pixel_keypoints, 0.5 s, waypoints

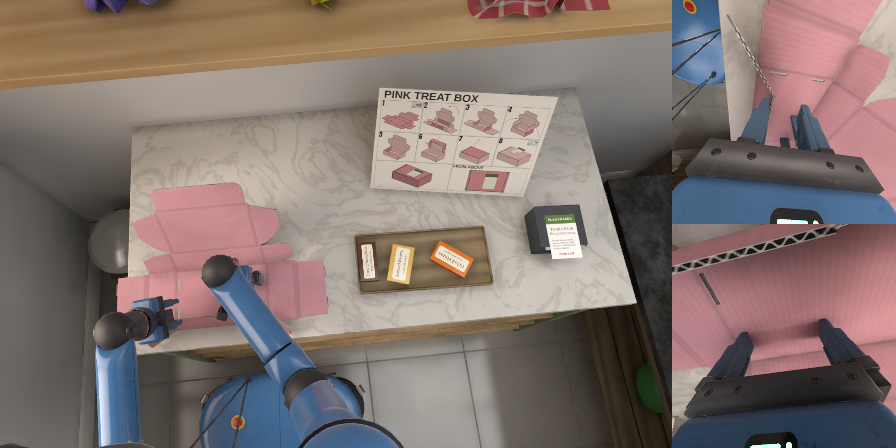R -251 149 1295, -1 21 98, -100 8 -2, 93. L -390 213 1198, 19 1 98, -19 -98 5, 40. Base. Camera 1292, 0 -31 -95

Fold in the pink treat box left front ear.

R395580511427585510381590509 L304675480324651483334671482 B500500500
